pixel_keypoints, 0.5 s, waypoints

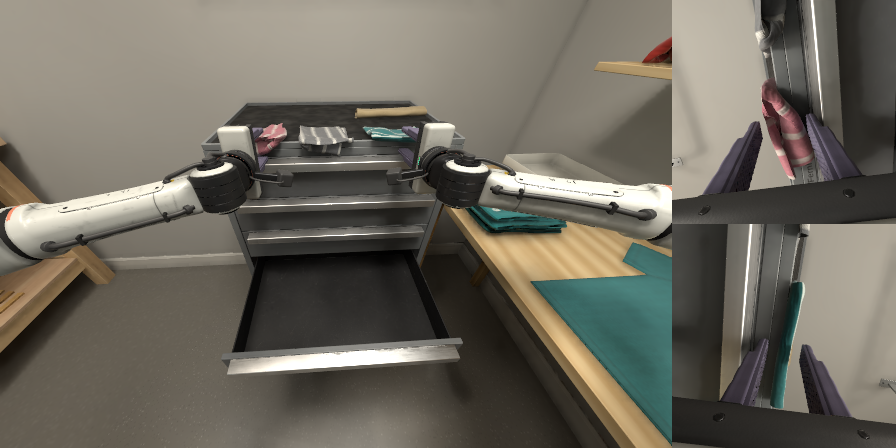R 173 -205 553, -6 -56 83, -1 -83 -56, 40. L -184 -188 540, -7 -53 85, 0 85 53, 56. Base. Head -3 40. Camera 1175, 0 -77 -64

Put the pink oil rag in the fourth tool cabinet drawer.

R585395517566391513570354514 L411401515427404512421355512
